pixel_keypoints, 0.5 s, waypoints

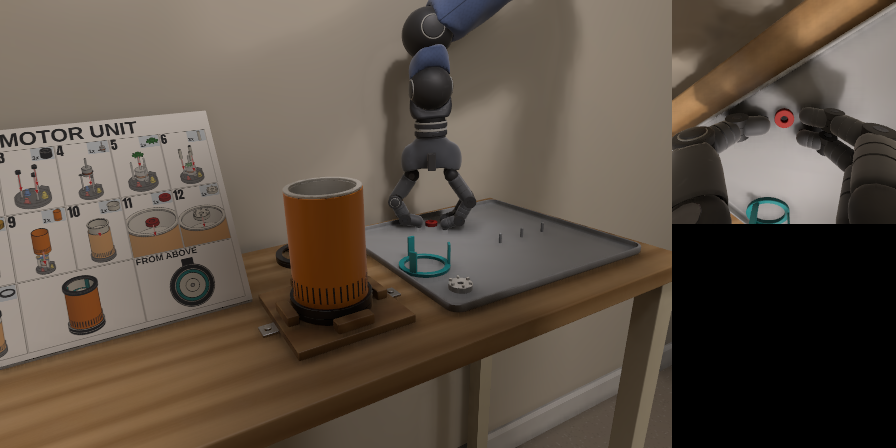R 191 3 879, 8 94 32, 98 -2 -18, 32, tips 0 -28 158, 15 27 160, -15 27 160. Base. Camera 307, -7 -94 -32

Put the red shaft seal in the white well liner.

R593413500583501499605501501t500504500i500496500m500495500 B500500500
